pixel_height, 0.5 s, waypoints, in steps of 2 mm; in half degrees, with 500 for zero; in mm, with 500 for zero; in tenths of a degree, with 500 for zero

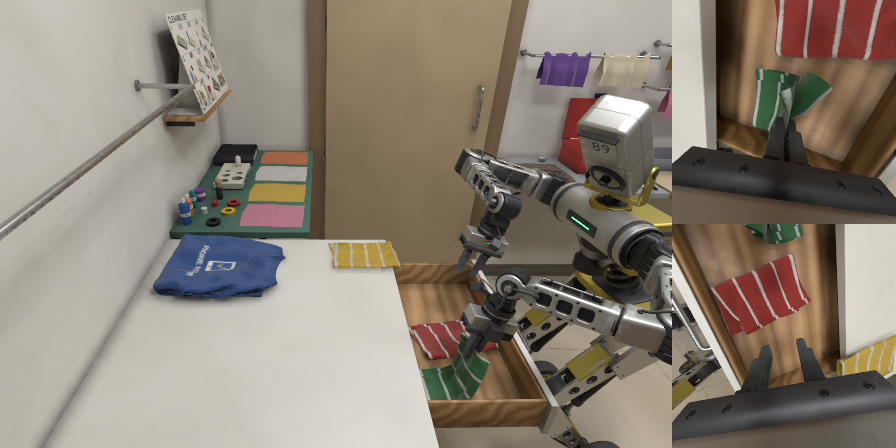R 369 667 974, -32 95 -1, -95 -32 -3, 35. L 330 743 745, -29 96 -1, 96 29 3, 4. Base. Camera 1526, 1 48 88, 100 -2 0

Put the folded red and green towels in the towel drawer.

L481363373500500491496 B500500500
